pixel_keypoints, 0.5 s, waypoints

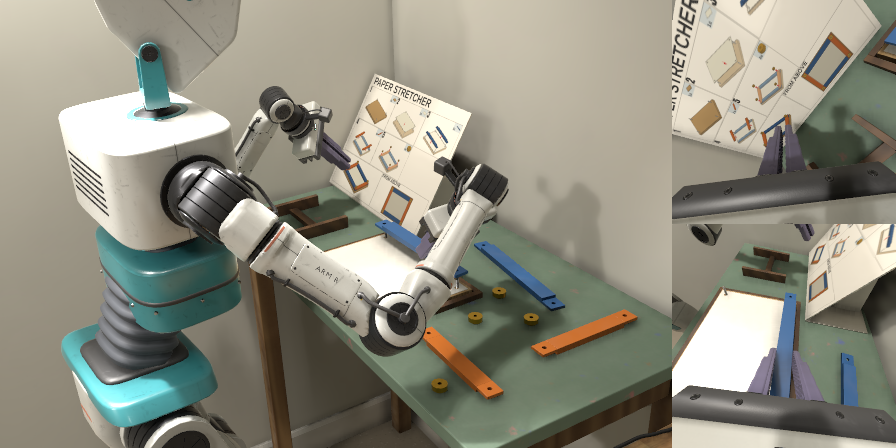R 185 47 1514, -25 42 87, 87 -29 39, 29. L 18 -145 1817, 55 42 72, -9 89 -44, 6. Base. Camera 771, -7 -90 -43

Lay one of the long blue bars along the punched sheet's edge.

R616499502585542503601533501 L478369500506416499507398501 B500500500
